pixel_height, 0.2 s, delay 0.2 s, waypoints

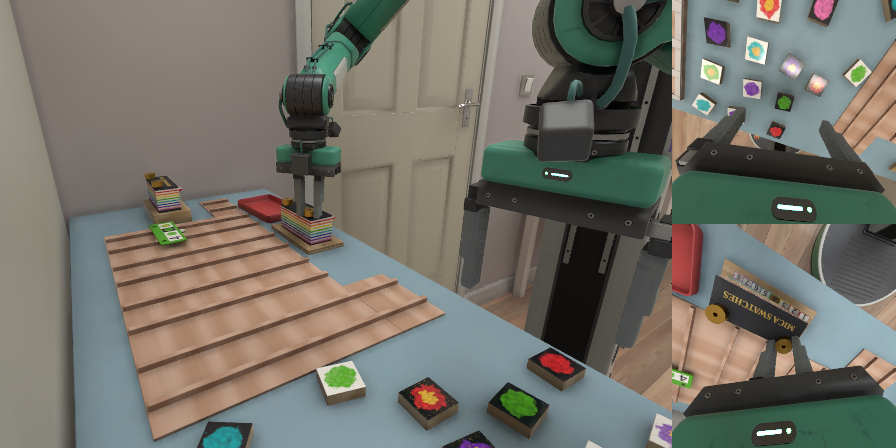R -50 233 710, -1 100 -1, 95 1 -31, 23. L 170 167 282, 0 100 0, -71 0 70, 110. Base. Camera 304, 0 34 94, 100 0 0

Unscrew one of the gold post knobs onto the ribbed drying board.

R308209071502392500498 L540296137 B500500500
